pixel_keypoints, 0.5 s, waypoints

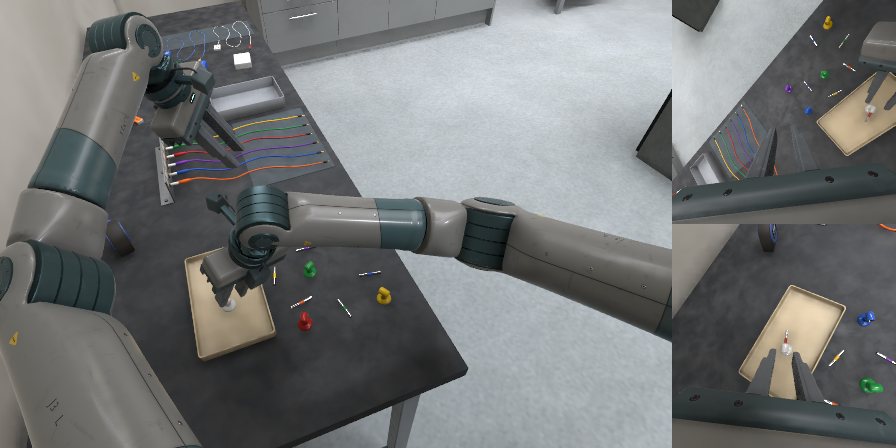R -192 128 745, -36 53 77, 73 -35 59, 30. L -192 -131 759, 33 42 85, -19 91 -37, 26. Camera 682, -5 -68 -73

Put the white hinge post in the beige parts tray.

R411516401385580412411561416 L357332500394410500401379500
